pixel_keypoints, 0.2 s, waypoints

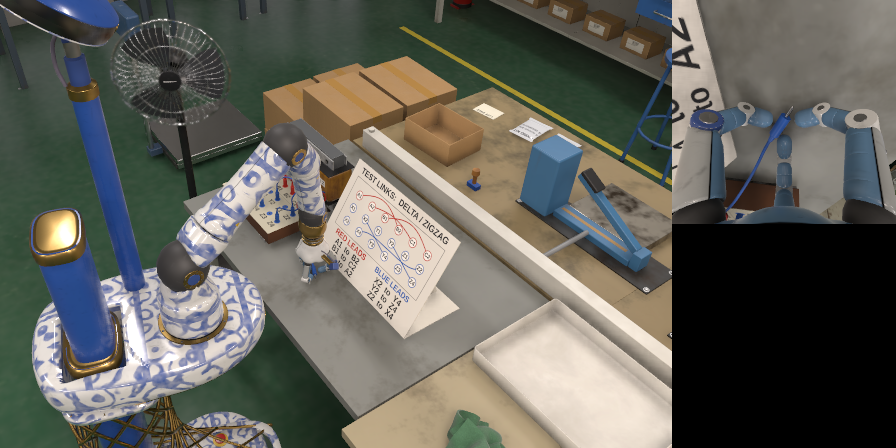R -66 138 1914, -2 66 75, -98 13 -14, 28, tips 0 -22 133, 19 11 133, -19 11 133. Base. Camera 1359, 1 -76 -65

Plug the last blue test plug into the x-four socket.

R476531500482569500470572500t500508500i493496500m504497500
